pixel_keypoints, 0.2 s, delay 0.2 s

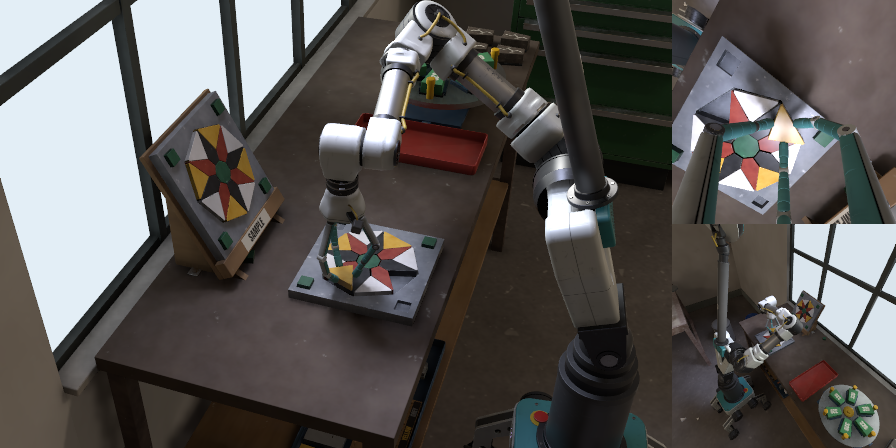R 14 93 1711, 1 79 61, -98 -11 16, 33, tips 0 -23 199, 19 11 200, -20 11 199. Base. Camera 1974, -1 -79 -61

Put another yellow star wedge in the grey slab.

R505498501515571501496567500t500505499i490495497m508496498 B500500500
